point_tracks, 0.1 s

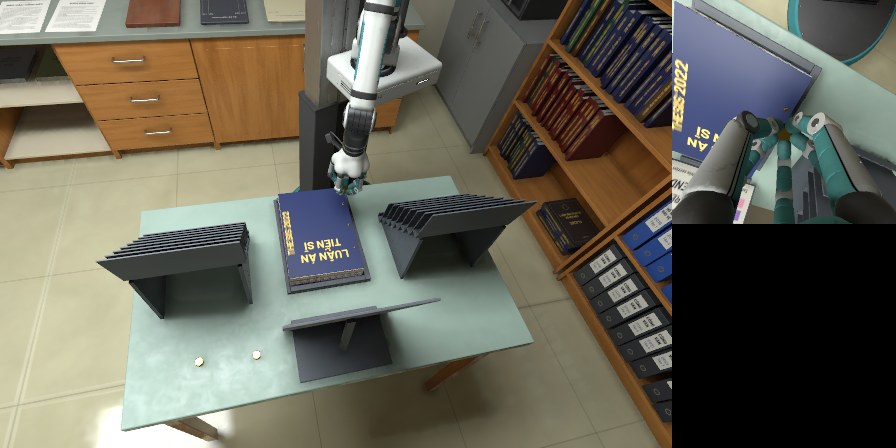R 29 -109 1098, -11 59 80, 96 28 -7, 15, tips 0 -15 145, 15 -4 146, 9 13 145, -9 13 146, -14 -5 146. Base. Camera 978, 8 -57 -82
0: (350.6, 156.8, 1.002)
1: (339.1, 184.8, 1.100)
2: (350.4, 188.0, 1.097)
3: (0.000, -0.015, 0.145)
4: (0.015, -0.004, 0.146)
5: (0.009, 0.013, 0.145)
6: (-0.009, 0.013, 0.146)
7: (-0.014, -0.005, 0.146)
base: (0.000, 0.000, 0.000)

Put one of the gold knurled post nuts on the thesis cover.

0: (349.8, 163.0, 1.022)
1: (340.9, 190.7, 1.118)
2: (347.3, 192.5, 1.117)
3: (0.000, -0.009, 0.142)
4: (0.004, -0.001, 0.140)
5: (0.004, 0.005, 0.140)
6: (-0.003, 0.003, 0.139)
7: (-0.004, 0.000, 0.140)
